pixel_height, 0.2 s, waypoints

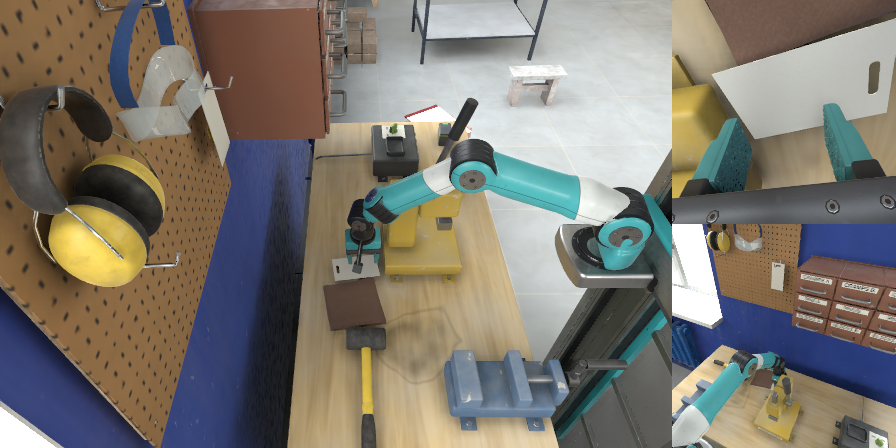R 41 1034 857, 2 99 10, -100 2 -1, 62. Camera 1090, -3 72 69, 100 4 0

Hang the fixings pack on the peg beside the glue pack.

R362257055493450497506
